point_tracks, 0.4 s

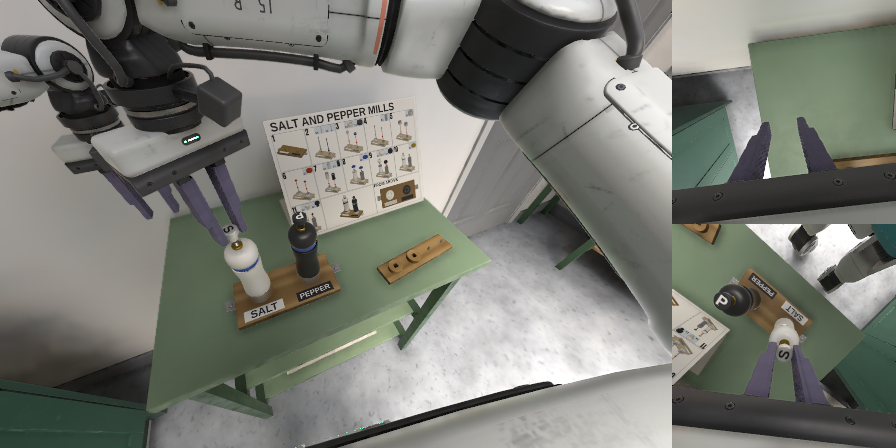R -165 9 345, 0 69 73, -59 59 -56, 23. L -380 -33 486, 0 69 72, 91 -30 28, 40. Base. Camera 470, 0 -69 -72
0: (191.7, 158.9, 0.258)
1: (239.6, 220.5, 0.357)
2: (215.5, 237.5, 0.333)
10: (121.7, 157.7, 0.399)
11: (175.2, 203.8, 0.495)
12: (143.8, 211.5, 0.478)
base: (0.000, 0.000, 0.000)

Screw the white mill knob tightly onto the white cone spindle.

0: (196.0, 165.4, 0.263)
1: (240.7, 225.6, 0.360)
2: (220.3, 240.3, 0.339)
10: (121.5, 157.7, 0.399)
11: (175.1, 203.8, 0.494)
12: (143.8, 211.5, 0.477)
